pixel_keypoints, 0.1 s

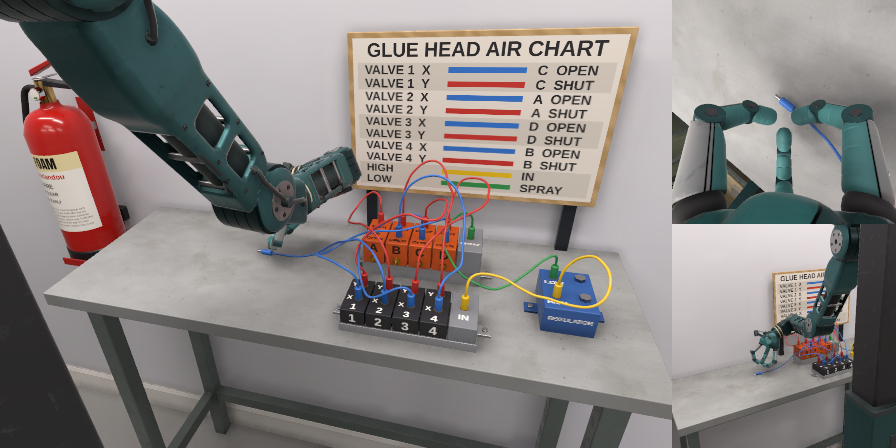R -139 29 973, -37 72 58, 85 52 -9, 20, tips 0 -18 136, 16 9 136, -15 9 136. Base. Camera 534, -5 -87 -48

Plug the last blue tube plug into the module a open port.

R453465508426518507444536507t500500500i500500500m500501500 B500500500
